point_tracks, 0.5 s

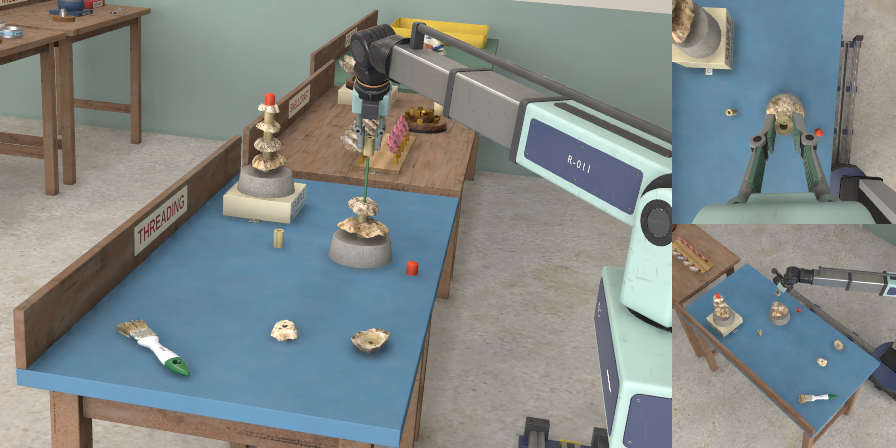R 68 -169 1915, -1 71 71, 99 10 -8, 20. Base. Camera 730, 7 -94 -33
0: (371.1, 91.9, 1.830)
1: (358.7, 138.7, 1.916)
2: (378.5, 140.5, 1.913)
base: (0.000, 0.000, 0.000)

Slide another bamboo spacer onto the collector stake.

0: (368.2, 124.2, 1.850)
1: (358.1, 169.3, 1.936)
2: (373.6, 170.7, 1.934)
